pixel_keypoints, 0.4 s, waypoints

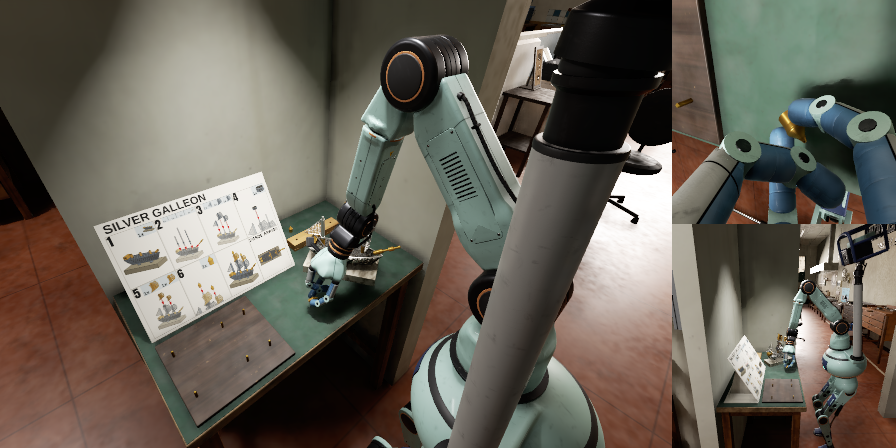R -65 191 847, -46 81 36, 86 30 42, 20, tips 0 28 101, 11 5 146, -13 6 146. Base. Camera 705, 5 -80 -60

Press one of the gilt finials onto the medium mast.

R482545488468604498478604489t500500500i493499497m507499497
